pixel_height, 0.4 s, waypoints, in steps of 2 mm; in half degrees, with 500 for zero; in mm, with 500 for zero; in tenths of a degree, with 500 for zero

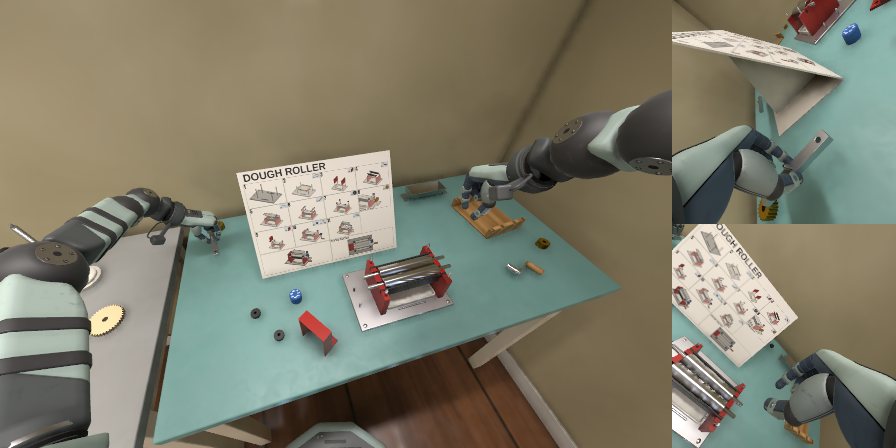R 251 309 341, 1 100 0, -19 0 98, 7, tips 12 25 104, 13 54 106, 5 36 63, -8 34 55. L -366 556 481, 0 100 1, -87 0 -50, 3, tips 13 -28 104, 14 -49 105, 6 -37 57, -8 -34 51. Base. Camera 1480, 0 72 70, 100 0 0

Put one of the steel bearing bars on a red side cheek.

R469208586500500500501i500500500m500500500r500500499 L210234470500500500497t501490497i501510496m500500497r500500498 B500500500
